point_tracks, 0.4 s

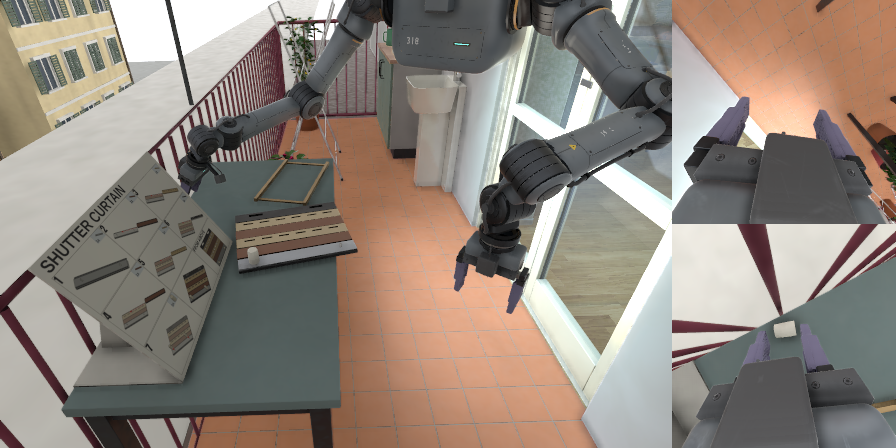R -464 -102 1226, -44 63 64, 28 -58 77, 46. L 294 137 768, 3 84 54, -79 -32 53, 94. Base. Camera 639, -3 -84 -54
0: (195.9, 162.8, 1.149)
1: (181.8, 196.0, 1.201)
2: (193.6, 185.3, 1.251)
10: (495.8, 243.3, 0.703)
11: (456.5, 281.1, 0.799)
12: (513.6, 304.9, 0.738)
base: (0.000, 0.000, 0.000)

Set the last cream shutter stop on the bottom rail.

0: (196.7, 167.6, 1.158)
1: (182.6, 200.4, 1.209)
2: (194.3, 189.6, 1.260)
10: (495.7, 243.3, 0.703)
11: (456.5, 281.1, 0.799)
12: (513.6, 304.8, 0.738)
